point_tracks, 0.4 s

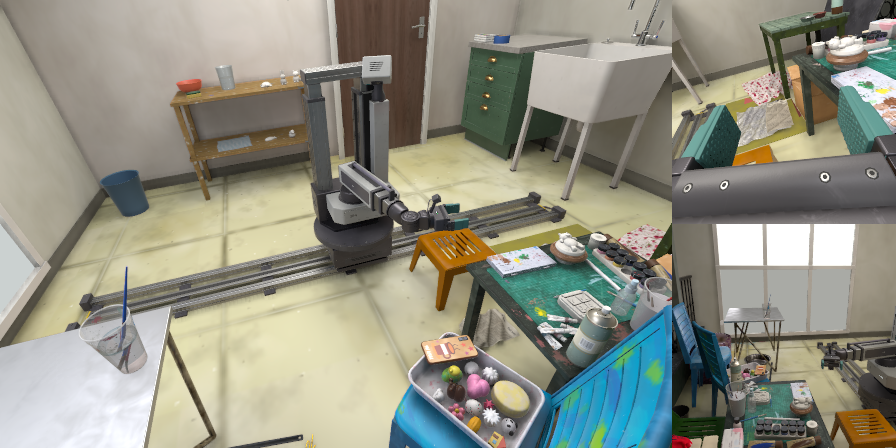R 461 -31 1214, 99 -13 -9, 0 56 -83, 94. Base. Camera 797, -8 -82 -56
0: (426.6, 218.7, 1.225)
1: (454.8, 206.7, 1.262)
2: (464.4, 223.2, 1.167)
base: (0.000, 0.000, 0.000)

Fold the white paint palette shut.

done
